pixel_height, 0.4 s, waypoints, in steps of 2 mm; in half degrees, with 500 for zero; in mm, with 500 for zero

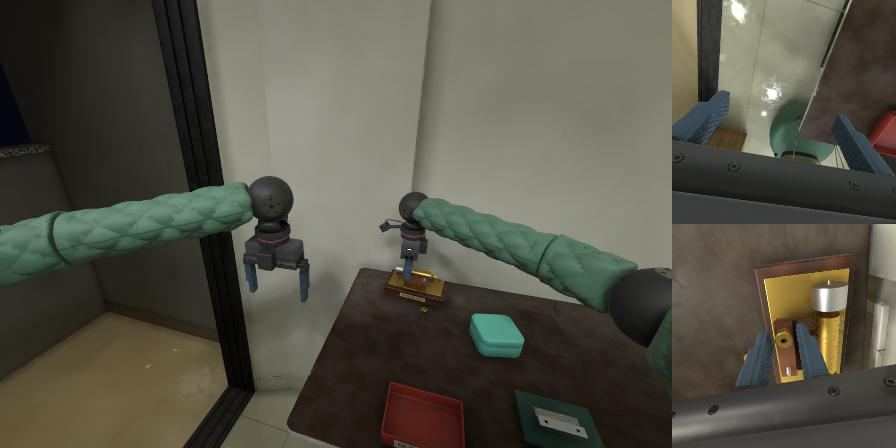R 217 498 782, 0 100 0, 30 0 95, 27. L -125 394 547, 0 100 0, 96 0 -28, 110. Camera 1328, 0 40 92, 100 0 0

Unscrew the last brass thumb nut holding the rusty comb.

R407271415500603500500 L277289467
